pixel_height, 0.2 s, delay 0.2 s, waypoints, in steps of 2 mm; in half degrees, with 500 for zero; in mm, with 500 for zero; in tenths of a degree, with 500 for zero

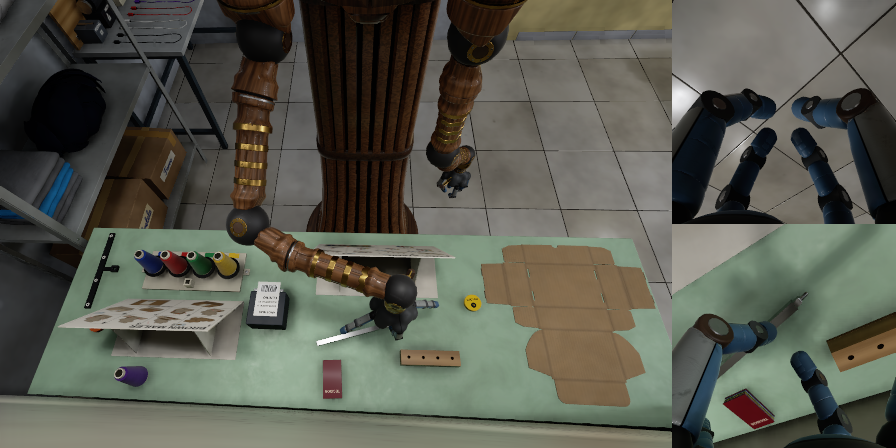R 109 1113 250, 0 100 0, 26 0 -97, 27, tips 0 -24 179, 146 0 158, 0 23 178, -146 0 158. L 503 1550 992, 0 100 0, -100 0 6, 30, tips 0 24 178, 25 0 179, 0 -25 179, -25 0 179. Base. Camera 1975, -4 89 46, 100 5 0

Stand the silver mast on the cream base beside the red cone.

R388321403500501499499i501500499m500500500r500500501 L449189213500500500501t500501500i500500500r500500500 B500500500
